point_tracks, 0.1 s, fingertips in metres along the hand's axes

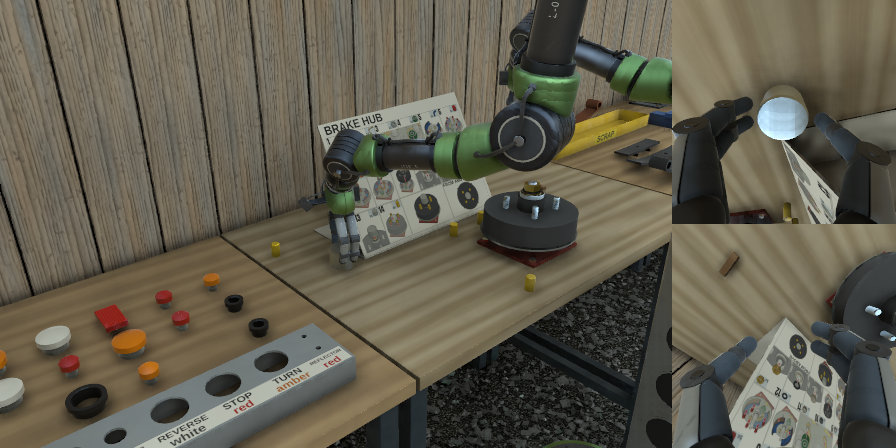R 425 -230 1415, 4 91 42, -2 42 -91, 59, tips 0 -39 145, 12 38 146, -12 37 146. L 12 48 1253, 5 90 43, -29 -40 87, 68, tips 0 43 145, 12 -42 147, -12 -42 147. Base. Camera 618, -5 -90 -43
0: (519.1, 74.8, 1.364)
1: (510.6, 121.5, 1.451)
2: (519.1, 130.8, 1.379)
3 thumb: (0.000, -0.039, 0.145)
4 index: (0.012, 0.038, 0.146)
5 middle: (-0.012, 0.037, 0.146)
10: (338.1, 193.2, 1.202)
11: (335.0, 237.3, 1.291)
12: (347.3, 255.4, 1.215)
13 thumb: (0.000, 0.043, 0.145)
14 index: (0.012, -0.042, 0.147)
15 middle: (-0.012, -0.042, 0.147)
base: (0.000, 0.000, 0.000)

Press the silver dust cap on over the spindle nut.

0: (519.1, 74.8, 1.364)
1: (510.6, 121.5, 1.451)
2: (519.2, 130.8, 1.379)
4 index: (0.012, 0.038, 0.147)
5 middle: (-0.012, 0.038, 0.146)
10: (338.4, 195.2, 1.204)
11: (335.2, 239.0, 1.294)
12: (347.6, 257.3, 1.217)
